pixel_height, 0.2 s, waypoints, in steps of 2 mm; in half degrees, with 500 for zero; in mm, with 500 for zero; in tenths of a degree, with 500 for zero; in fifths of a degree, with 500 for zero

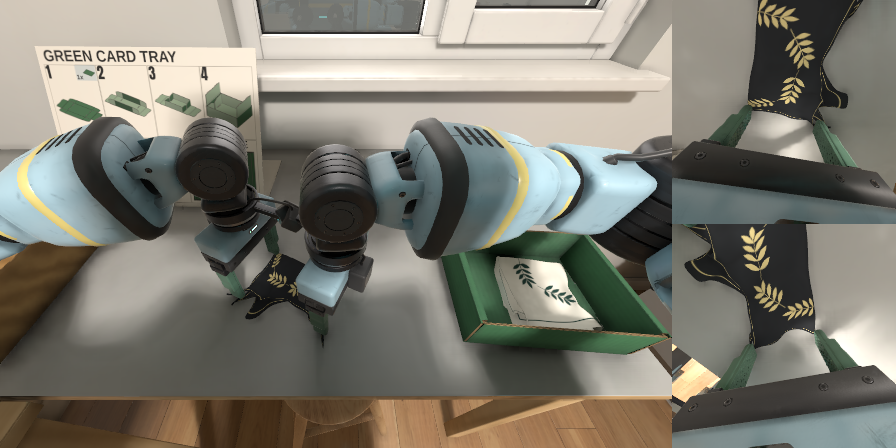R -2 361 190, -1 100 0, 43 0 90, 82. L -136 360 249, 0 100 0, -43 -1 -90, 86. Base. Head 0 46. Camera 1154, 0 72 70, 100 0 0

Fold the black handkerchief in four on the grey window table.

R334303390499500499500 L256269393499500500501 B500500500
